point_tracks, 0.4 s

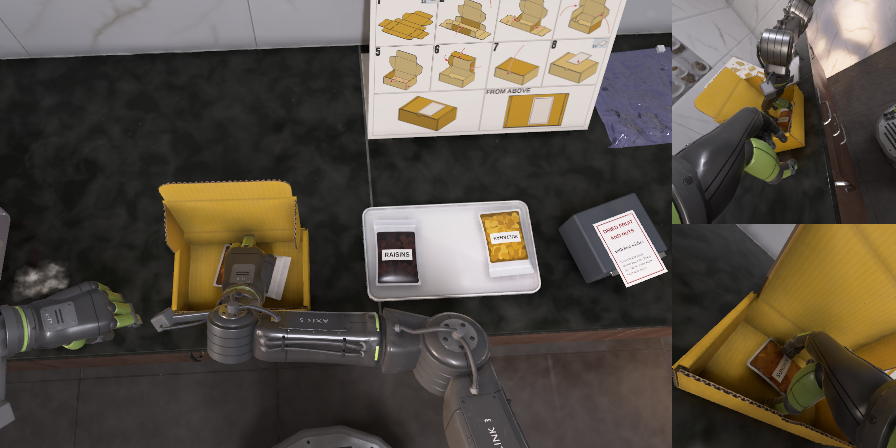R -154 92 993, -1 24 97, 1 -97 24, 74, tips 15 2 124, 23 91 125, 6 91 125, -10 41 66, -21 39 60. L -321 156 870, 19 24 95, -91 41 8, 18, tips 15 -24 124, 15 -69 125, 7 -44 74, -10 -40 67, -22 -39 59. Base. Camera 1842, 1 -33 -94
0: (233.3, 264.5, 0.877)
1: (243.4, 304.4, 0.982)
2: (245.9, 249.8, 1.005)
3: (0.015, 0.002, 0.124)
4: (0.023, 0.091, 0.125)
5: (0.006, 0.091, 0.125)
6: (-0.010, 0.041, 0.066)
7: (-0.021, 0.039, 0.060)
10: (69.8, 321.0, 0.755)
11: (108.6, 332.5, 0.871)
12: (130.8, 322.4, 0.868)
13: (0.015, -0.024, 0.124)
14: (0.015, -0.069, 0.125)
15: (0.007, -0.044, 0.074)
16: (-0.010, -0.040, 0.067)
17: (-0.022, -0.039, 0.059)
base: (0.000, 0.000, 0.000)

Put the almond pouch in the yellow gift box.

0: (233.0, 264.6, 0.877)
1: (243.1, 306.0, 0.980)
2: (245.7, 251.7, 1.005)
4: (0.023, 0.092, 0.125)
5: (0.007, 0.091, 0.125)
7: (-0.022, 0.039, 0.059)
10: (69.8, 321.0, 0.755)
11: (108.5, 332.5, 0.871)
12: (131.1, 322.4, 0.868)
13: (0.015, -0.023, 0.125)
15: (0.006, -0.044, 0.074)
16: (-0.010, -0.040, 0.066)
